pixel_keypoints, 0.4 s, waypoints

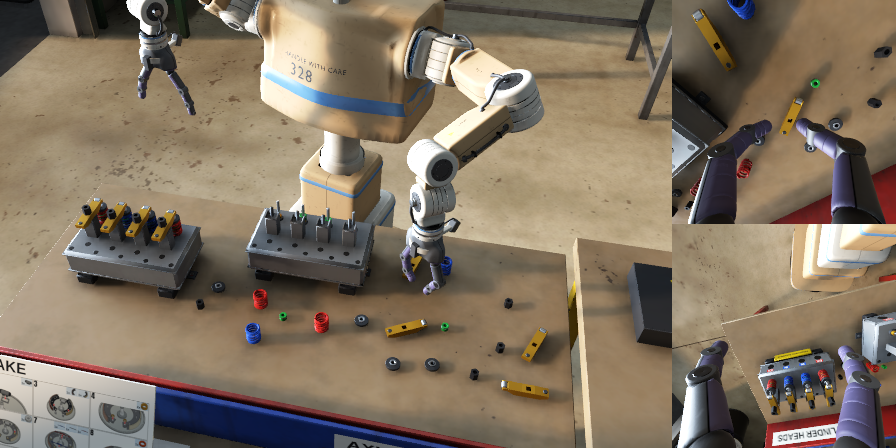R -403 -291 1543, -1 73 68, 88 33 -34, 126, tips 0 -74 146, 0 74 147. L 176 122 1365, -1 72 69, 64 54 -55, 28, tips 0 23 146, 0 -22 146. Base. Camera 1142, 1 -73 -68

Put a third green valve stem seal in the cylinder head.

R322248500307304500355328500t500500500i500500500 L618570516619639513602615516i500500500 B500500500
